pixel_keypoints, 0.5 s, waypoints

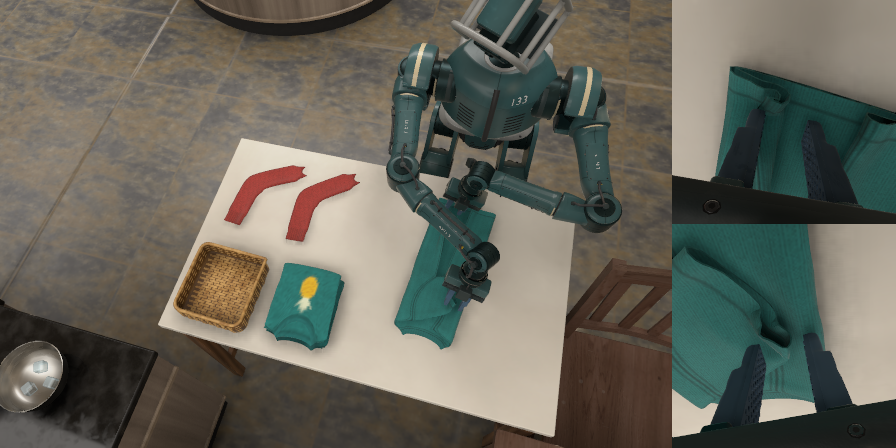R 323 216 1409, -17 65 74, 91 39 -14, 30. L 355 -47 1554, -13 39 91, 92 40 -4, 30. Base. Camera 1407, -8 -46 -88

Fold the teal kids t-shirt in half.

R635575501621620494639626487 L634448494637483488620475495 B500500500
